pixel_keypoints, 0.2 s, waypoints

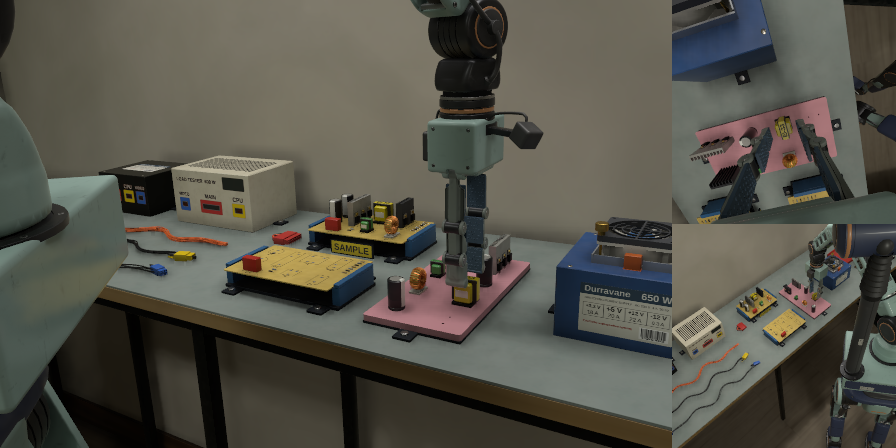R 162 48 807, 5 96 28, -55 26 -79, 44. Base. Camera 350, -5 -96 -28

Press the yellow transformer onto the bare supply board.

R628433506637560505618585506 B500500500
